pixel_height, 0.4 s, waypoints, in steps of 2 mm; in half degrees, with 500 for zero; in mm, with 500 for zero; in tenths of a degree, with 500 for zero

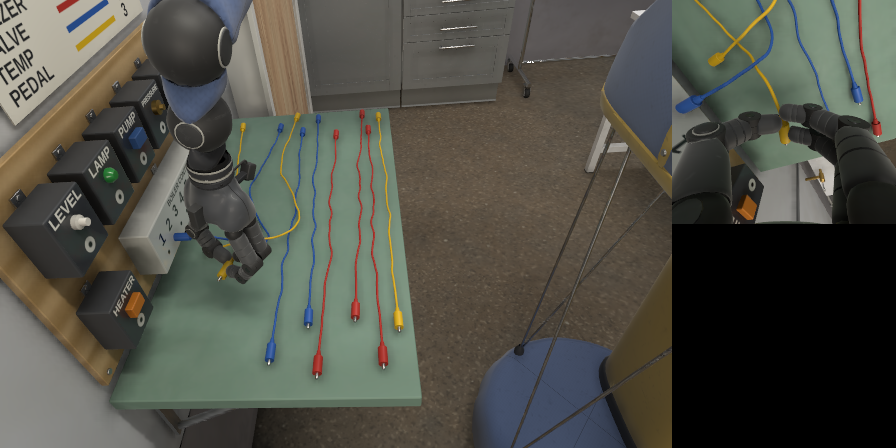R -219 514 480, -11 99 1, 85 10 -52, 1, tips 0 -14 158, 15 4 159, -15 16 161. Base. Camera 1410, -6 67 74, 100 9 0

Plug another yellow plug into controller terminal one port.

R231258450505535505499t500516490i500488492m500484491 B500500500
